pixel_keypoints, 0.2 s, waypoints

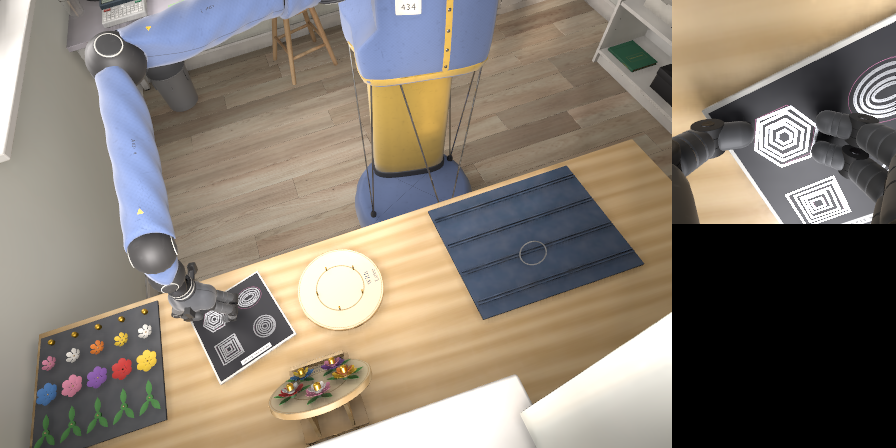R -325 242 1147, 14 51 85, 99 -13 -8, 52, tips 0 -38 161, 15 37 163, -15 37 163. Base. Camera 1848, -13 -52 -84

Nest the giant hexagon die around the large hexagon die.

R358608493361636494391630493t500500500i500500500m500500500 B500500500
